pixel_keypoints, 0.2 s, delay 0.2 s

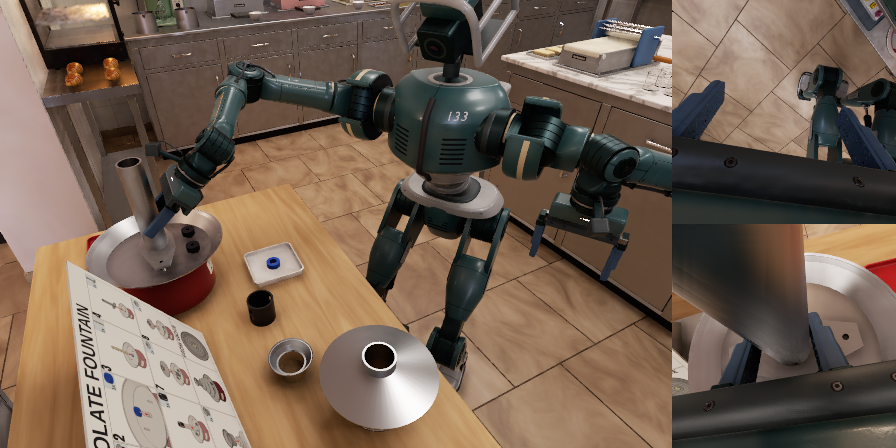R -377 0 853, -67 73 12, -44 -52 74, 45. L 428 67 776, 2 81 58, -83 -31 47, 110. Base. Camera 668, -2 -81 -58

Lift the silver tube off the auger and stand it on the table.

R350428495315505499312484491 L751472500 B500500500
